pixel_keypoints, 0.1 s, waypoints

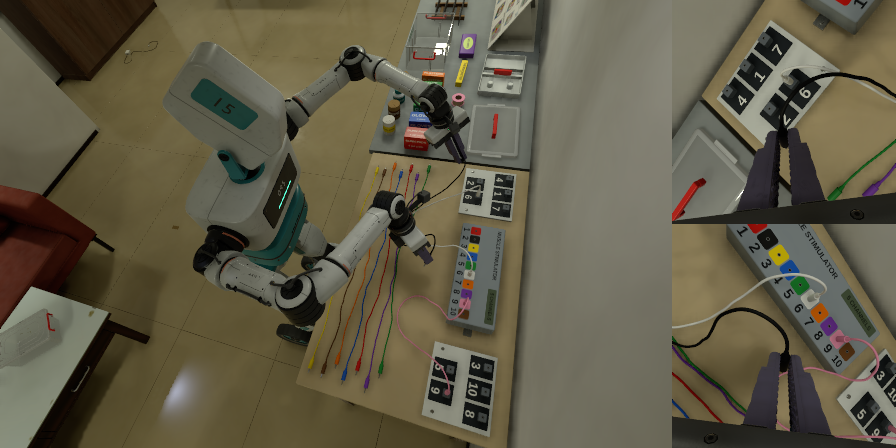R 254 93 1031, 50 53 68, 36 59 -73, 11. L 408 -218 1199, 52 52 67, -77 63 10, 11. Base. Camera 1129, -17 -51 -85

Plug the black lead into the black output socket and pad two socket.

R586493512604518502607526510 L620359499633402486637396489 B500500500
